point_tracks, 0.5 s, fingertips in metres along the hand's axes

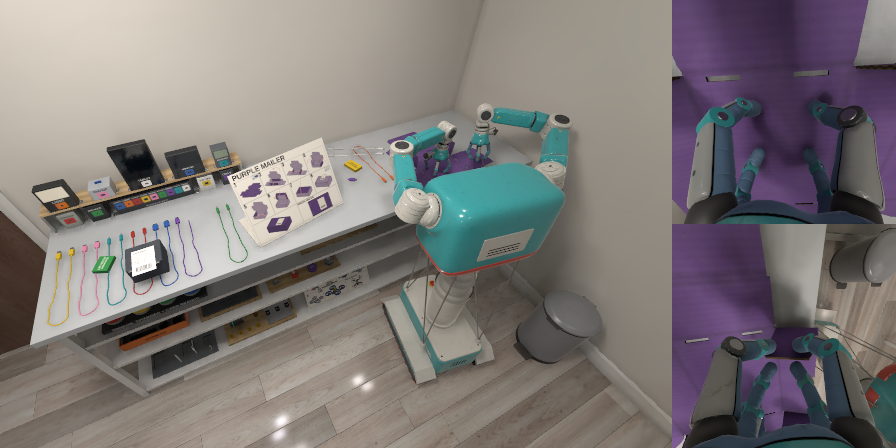R 679 -318 1520, 10 80 59, -33 59 -74, 26, tips 0 -21 121, 22 0 123, 0 19 123, -20 0 123. L 495 -271 1567, 1 68 73, -95 -23 23, 70, tips 0 42 123, 41 0 123, 0 -42 123, -42 0 123. Base. Camera 973, 0 -69 -73
0: (480.5, 132.7, 1.449)
1: (476.2, 154.8, 1.537)
2: (476.1, 159.0, 1.503)
3 thumb: (0.000, -0.021, 0.121)
4 index: (0.022, 0.000, 0.123)
5 middle: (0.000, 0.019, 0.123)
6 ring: (-0.020, 0.000, 0.123)
10: (440.4, 147.6, 1.480)
11: (425.6, 166.6, 1.578)
12: (444.1, 170.0, 1.557)
13 thumb: (0.000, 0.042, 0.123)
14 index: (0.041, 0.000, 0.123)
15 middle: (0.000, -0.042, 0.123)
16 ring: (-0.042, 0.000, 0.123)
base: (0.000, 0.000, 0.000)

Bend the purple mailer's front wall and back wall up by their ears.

0: (476.4, 120.0, 1.449)
1: (470.1, 140.9, 1.549)
2: (469.7, 146.4, 1.511)
3 thumb: (0.000, -0.024, 0.123)
4 index: (0.026, 0.000, 0.123)
5 middle: (0.000, 0.024, 0.123)
6 ring: (-0.025, 0.000, 0.123)
10: (439.9, 149.8, 1.487)
11: (425.2, 168.7, 1.585)
12: (443.6, 172.2, 1.564)
14 index: (0.051, 0.000, 0.124)
15 middle: (0.000, -0.042, 0.124)
16 ring: (-0.039, 0.000, 0.124)
